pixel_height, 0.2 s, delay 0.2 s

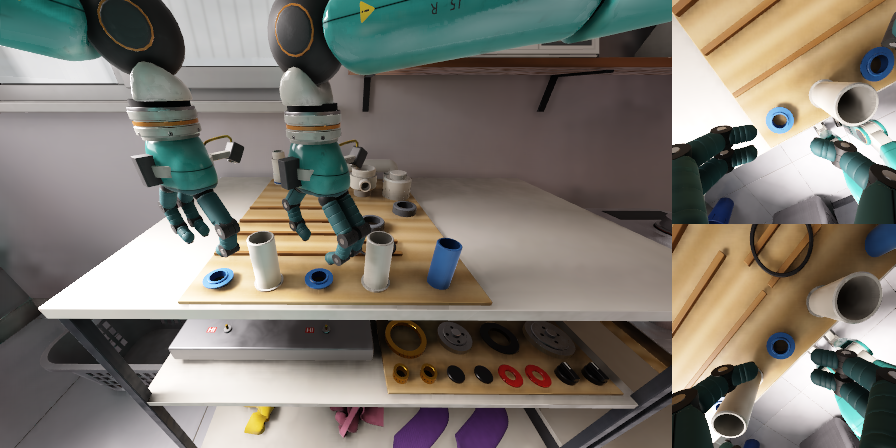R -22 190 263, 1 100 0, 70 -1 -71, 52, tips 0 -35 132, 12 34 133, -12 34 134. L -180 186 263, 0 100 1, 82 1 -57, 52, tips 0 35 133, 12 -34 133, -12 -34 133. Base. Head 0 30. Camera 268, 0 50 87, 100 0 0

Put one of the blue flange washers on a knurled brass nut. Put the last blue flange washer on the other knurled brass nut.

R317261049500499501499t500500500i500501500m500500500 L213261048500500500501t500500500i500500500m500499500 B500500500
